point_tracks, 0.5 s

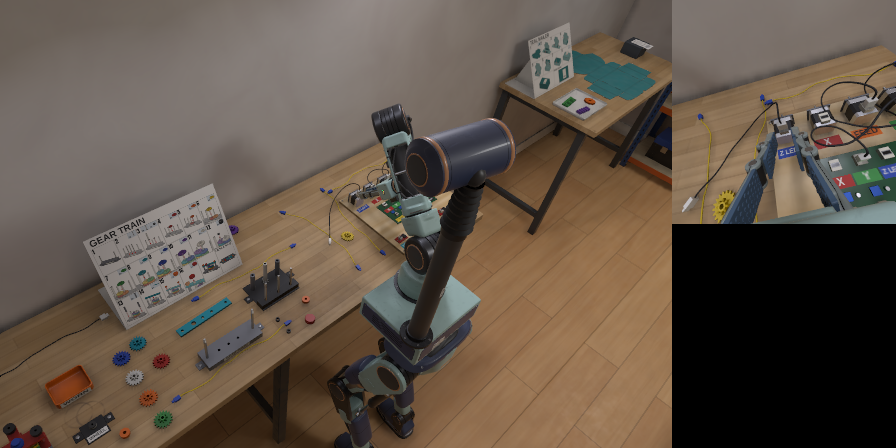R 118 -115 1953, -54 10 84, 74 -42 53, 26. Base. Camera 1384, 9 -70 -71
0: (386.2, 187.3, 1.853)
1: (362.0, 194.8, 1.941)
2: (370.6, 190.0, 1.965)
base: (0.000, 0.000, 0.000)

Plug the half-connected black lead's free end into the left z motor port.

0: (399.3, 185.4, 1.795)
1: (373.2, 193.5, 1.881)
2: (383.0, 188.0, 1.909)
